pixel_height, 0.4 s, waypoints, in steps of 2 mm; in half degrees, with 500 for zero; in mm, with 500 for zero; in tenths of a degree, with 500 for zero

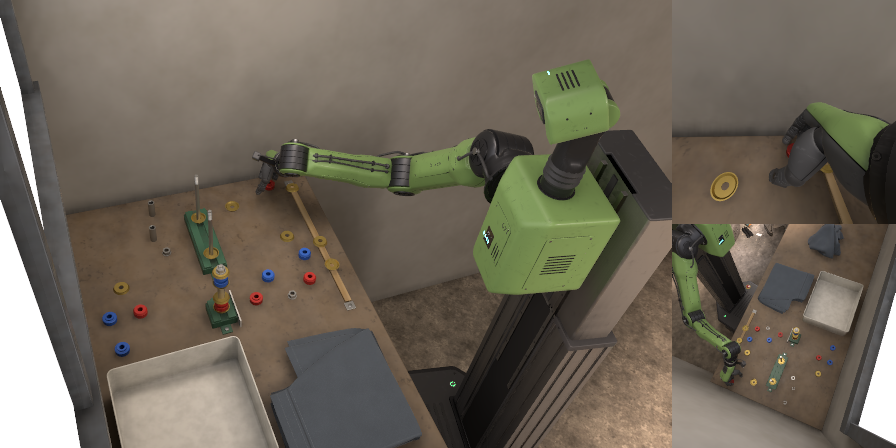R -59 1259 1305, -36 93 -2, 4 4 100, 29, tips 15 16 125, 15 77 126, 6 44 74, -10 40 66. Base. Camera 2109, 8 73 68, 99 -11 0

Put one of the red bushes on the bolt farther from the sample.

R269175421505511498499t500499500i500500500m500500500r500500501 B500500500
